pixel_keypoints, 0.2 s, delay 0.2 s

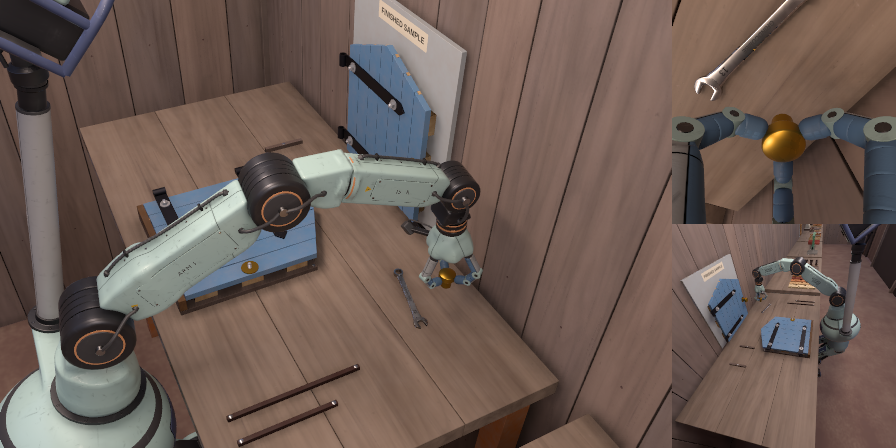R 232 114 1417, 6 73 68, 83 -41 38, 31, tips 0 -24 132, 20 11 132, -21 11 132. Base. Camera 1070, 2 -76 -65

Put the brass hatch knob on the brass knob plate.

R565504497558573498568558498t500506497i492495495m508495495 B500500500
